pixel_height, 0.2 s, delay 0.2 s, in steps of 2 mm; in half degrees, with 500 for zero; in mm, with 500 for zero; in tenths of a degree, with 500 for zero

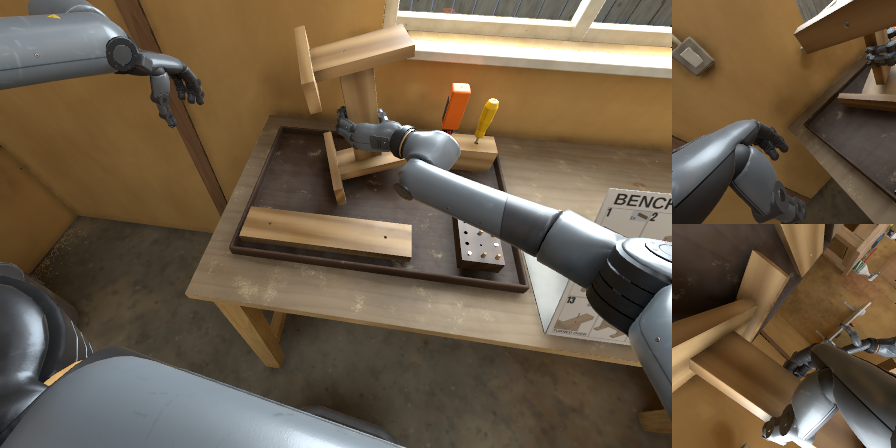R 63 430 624, -12 3 99, -97 20 -13, 63, tips 17 8 124, 27 87 125, 6 88 124, -16 88 121. L -318 372 574, 0 100 1, -31 1 -95, 67, tips 17 -5 123, 27 -89 124, 6 -88 125, -16 -88 121. Base. Camera 1464, 0 80 59, 100 0 0

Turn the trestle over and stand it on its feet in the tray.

R357110528502501461485t503548487i498470496m500484497r501492500 L182107547500500500500t500500500i499500500m500500499r500500500 B500500500
